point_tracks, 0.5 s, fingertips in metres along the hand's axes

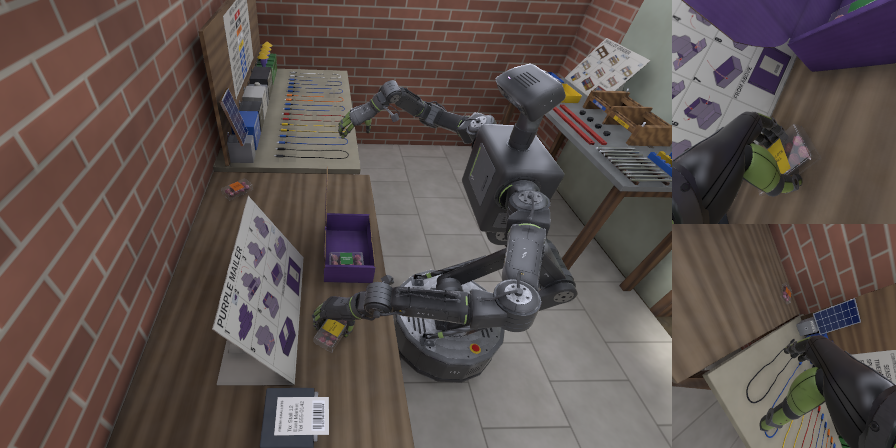R 81 -379 1481, -20 43 88, -92 23 -32, 96, tips 15 -12 123, 21 105 124, 4 107 125, -13 107 122, -28 104 102. L -4 286 996, -13 81 57, 84 40 -38, 55, tips 16 -10 124, 21 -80 125, 4 -79 125, -13 -79 121, -28 -77 109. Base. Camera 905, 4 -73 -68
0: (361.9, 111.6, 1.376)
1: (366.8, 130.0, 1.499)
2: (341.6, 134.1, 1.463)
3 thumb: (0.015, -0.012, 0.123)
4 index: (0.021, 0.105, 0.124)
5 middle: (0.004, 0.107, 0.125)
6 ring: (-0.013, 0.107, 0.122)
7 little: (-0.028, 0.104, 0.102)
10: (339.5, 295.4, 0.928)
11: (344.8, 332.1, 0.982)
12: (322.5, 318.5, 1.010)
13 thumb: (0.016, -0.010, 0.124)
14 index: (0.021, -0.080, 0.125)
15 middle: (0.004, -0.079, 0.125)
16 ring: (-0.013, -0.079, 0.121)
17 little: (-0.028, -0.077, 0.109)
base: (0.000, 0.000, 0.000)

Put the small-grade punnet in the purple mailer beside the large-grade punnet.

3 thumb: (0.015, -0.013, 0.122)
10: (341.3, 273.6, 0.869)
11: (344.6, 312.7, 0.925)
12: (325.7, 301.5, 0.948)
13 thumb: (0.016, -0.028, 0.122)
14 index: (0.021, -0.069, 0.124)
15 middle: (0.004, -0.074, 0.124)
16 ring: (-0.013, -0.075, 0.121)
17 little: (-0.028, -0.075, 0.109)
